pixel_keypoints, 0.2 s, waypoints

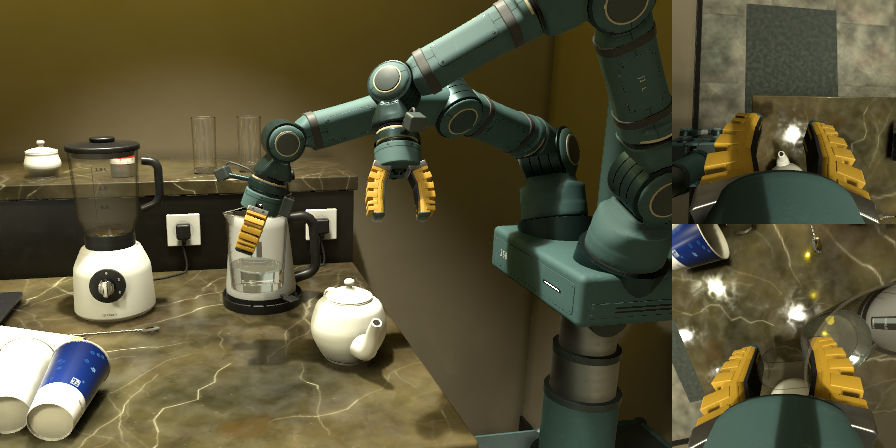R -160 34 1162, -34 93 17, -2 -19 98, 48. L 94 -19 930, 2 96 -27, -100 1 -5, 46. Camera 533, 1 -97 -25

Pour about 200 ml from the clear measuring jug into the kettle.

R432407530410500518413499510 L559366500542479500585479500
